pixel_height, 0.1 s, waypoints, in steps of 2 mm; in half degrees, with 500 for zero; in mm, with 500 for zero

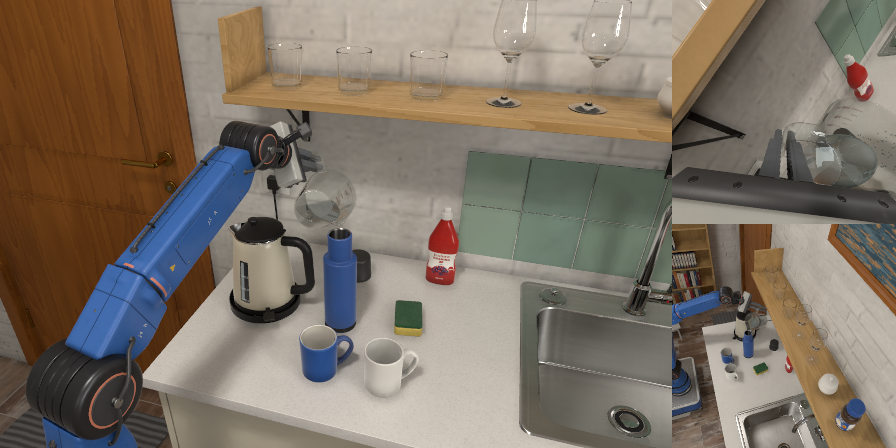R -53 489 1140, 42 47 78, 26 76 -60, 10. Camera 1751, -1 50 87, 100 1 0

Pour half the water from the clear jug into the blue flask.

R315163631501500500490
